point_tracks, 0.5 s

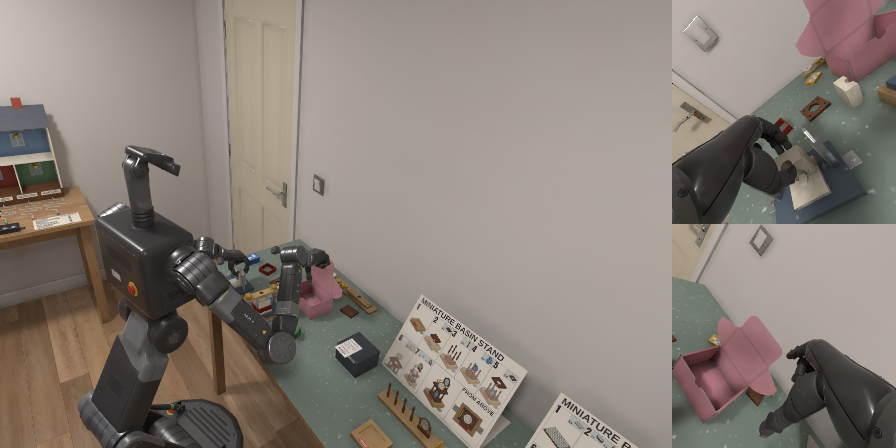R -70 178 1580, 18 73 66, 48 -65 59, 72, tips 15 -12 123, 16 105 124, 6 44 79, -10 39 71, -22 38 63. L -426 215 1861, 12 81 58, -80 43 -42, 26, tips 15 -26 124, 24 -67 125, 7 -67 125, -10 -41 66, -21 -39 59. Base. Camera 1167, 8 -88 -47
0: (309.8, 247.9, 1.501)
1: (310.5, 278.4, 1.553)
2: (322.6, 261.2, 1.607)
3: (0.015, -0.012, 0.123)
4: (0.016, 0.105, 0.124)
5: (0.006, 0.044, 0.079)
6: (-0.010, 0.039, 0.071)
7: (-0.022, 0.038, 0.063)
10: (233.1, 250.3, 1.791)
11: (235.6, 273.3, 1.851)
12: (244.7, 268.5, 1.870)
13: (0.015, -0.026, 0.124)
14: (0.024, -0.067, 0.125)
15: (0.007, -0.067, 0.125)
16: (-0.010, -0.041, 0.066)
17: (-0.021, -0.039, 0.059)
base: (0.000, 0.000, 0.000)

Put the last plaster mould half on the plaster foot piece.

0: (305.3, 245.5, 1.533)
1: (306.4, 274.1, 1.588)
2: (316.8, 261.7, 1.631)
3: (0.015, 0.003, 0.124)
4: (0.016, 0.090, 0.125)
5: (0.006, 0.043, 0.075)
6: (-0.010, 0.040, 0.066)
7: (-0.022, 0.039, 0.060)
10: (231.8, 242.2, 1.775)
11: (234.4, 265.4, 1.837)
12: (243.6, 260.5, 1.856)
13: (0.015, -0.027, 0.124)
17: (-0.021, -0.040, 0.059)
